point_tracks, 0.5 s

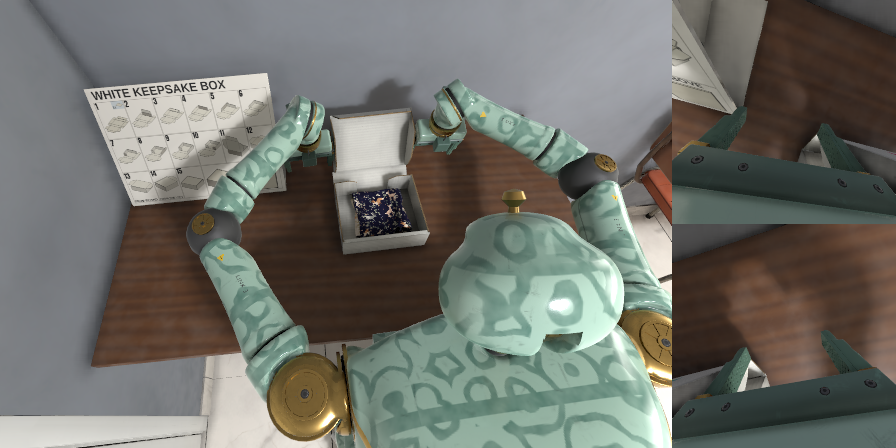R 249 -197 899, 1 27 96, 100 -7 1, 97. L -70 -158 883, -2 27 96, 98 -16 7, 97. Base. Camera 764, -2 -50 -87
0: (441.3, 124.9, 0.783)
1: (406.4, 151.0, 0.898)
2: (449.7, 148.0, 0.899)
10: (305.5, 139.7, 0.768)
11: (330.2, 159.7, 0.888)
12: (286.1, 166.3, 0.879)
base: (0.000, 0.000, 0.000)

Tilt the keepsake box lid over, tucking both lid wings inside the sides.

0: (439.2, 126.9, 0.780)
1: (404.0, 151.7, 0.896)
2: (447.9, 148.6, 0.897)
10: (308.9, 141.5, 0.765)
11: (333.1, 159.9, 0.886)
12: (288.5, 166.4, 0.878)
